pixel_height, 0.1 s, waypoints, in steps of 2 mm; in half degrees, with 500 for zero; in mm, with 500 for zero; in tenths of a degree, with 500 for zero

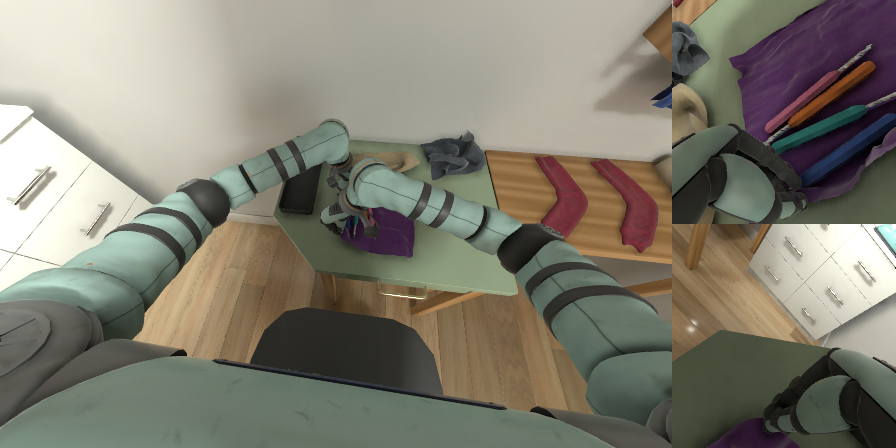R -4 521 257, 17 98 -2, -98 17 13, 0, tips 11 35 106, 17 41 105, 2 40 106. L 10 545 384, -36 93 -10, -89 -38 -25, 2, tips 13 -32 105, 18 -48 105, 4 -46 105. Base. Camera 1333, -2 88 47, 100 2 0

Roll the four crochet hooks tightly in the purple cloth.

R337230405t503515495i499490496m502494497 L342194394500500500498t500495500i500505500m500504500 B500500500
